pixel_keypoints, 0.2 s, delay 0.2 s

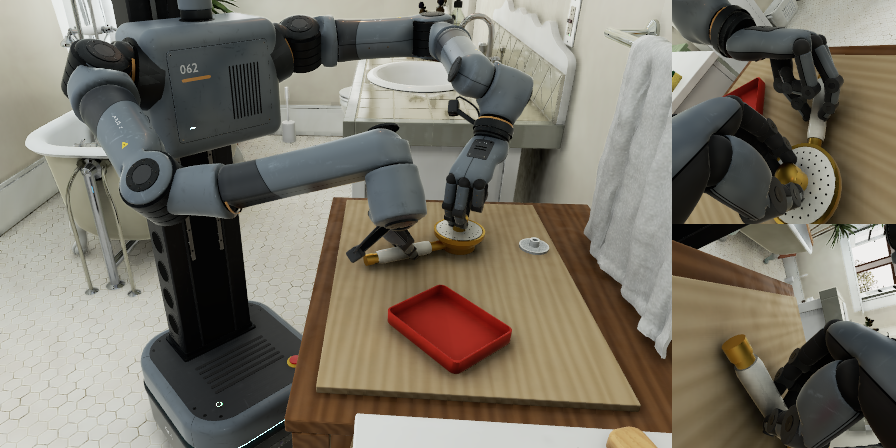R 117 36 899, 47 59 65, -37 -54 76, 14, tips 16 25 123, 24 56 125, 6 54 125, -14 43 56. L 215 -15 907, 2 88 48, 55 -41 73, 16, tips 17 -31 123, 25 -64 125, 6 -63 124, -13 -41 58. Camera 490, -1 -88 -47

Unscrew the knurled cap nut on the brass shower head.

R538465500570536506565525495t509555468i497465478m500470477r500500500 L630386500621481495625490503t502484495i499509497m500509497r500499498
